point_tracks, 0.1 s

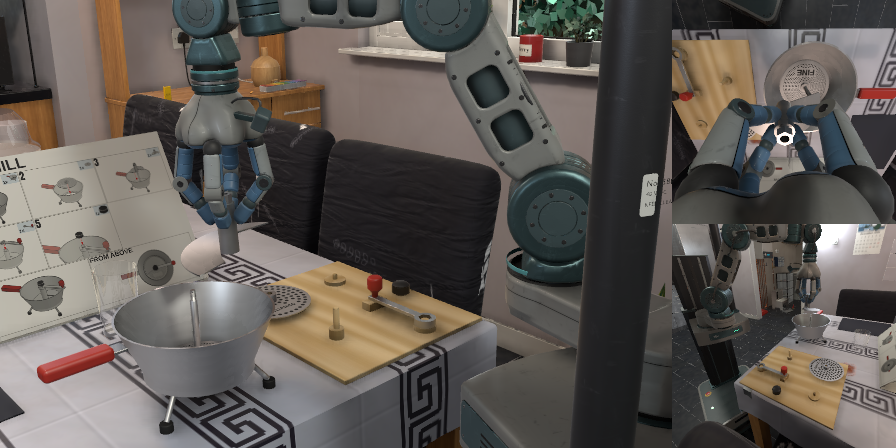R -145 -16 1018, 4 95 31, -100 1 8, 18, tips 0 -18 156, 19 0 157, 0 19 157, -19 0 157. Camera 550, -3 -95 -31
0: (217.6, 121.0, 0.981)
1: (239.4, 210.7, 1.017)
2: (210.8, 211.1, 1.020)
3: (0.000, -0.018, 0.156)
4: (0.019, 0.000, 0.157)
5: (0.000, 0.019, 0.157)
6: (-0.019, 0.000, 0.157)

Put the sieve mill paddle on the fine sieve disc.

0: (188.7, 128.3, 0.956)
1: (206.0, 220.1, 0.993)
2: (187.9, 220.2, 0.995)
3: (0.000, 0.002, 0.145)
4: (-0.013, 0.000, 0.136)
5: (0.000, -0.013, 0.135)
6: (0.013, 0.000, 0.136)
